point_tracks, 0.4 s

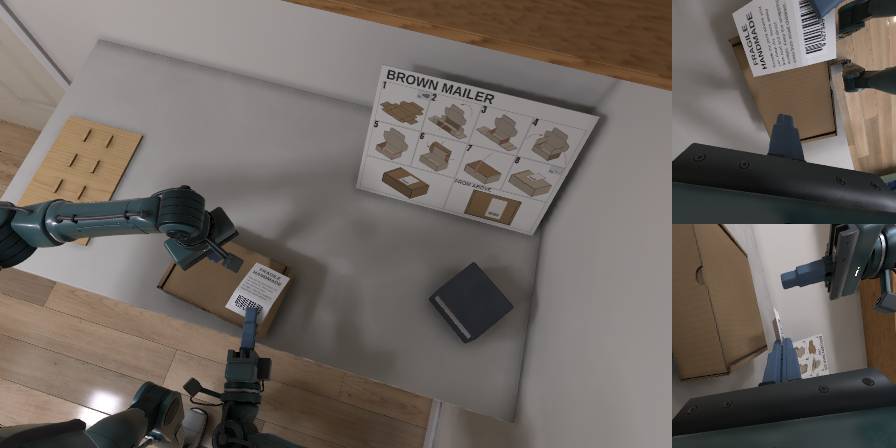R -156 169 846, 4 -90 43, 3 -43 -90, 0. L -228 59 867, 0 36 93, -80 56 -22, 0. Base. Camera 1792, 0 -36 -93
0: (242.2, 382.4, 0.794)
1: (251.5, 315.6, 0.855)
2: (250.0, 312.8, 0.837)
10: (197.4, 232.7, 0.755)
11: (210.3, 257.1, 0.865)
12: (219.3, 251.0, 0.870)
base: (0.000, 0.000, 0.000)

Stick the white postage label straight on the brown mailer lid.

0: (210.9, 365.6, 0.814)
1: (219.7, 301.5, 0.876)
2: (217.6, 298.5, 0.857)
10: (197.4, 232.5, 0.755)
11: (210.4, 257.0, 0.865)
12: (219.4, 250.9, 0.869)
